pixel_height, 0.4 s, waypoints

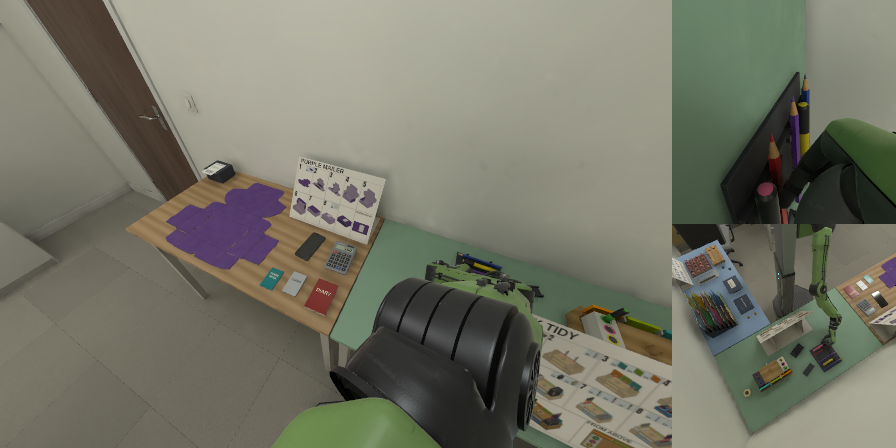R 504 767 413, 71 60 -37, 45 1 89, 12, tips 15 28 124, 15 66 126, 7 44 74, -10 40 66. Base. Head -49 46. Camera 798, 0 72 70, 100 0 0

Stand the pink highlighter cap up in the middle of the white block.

R469288023500500499501t500500500i500500500m500500500r500500499
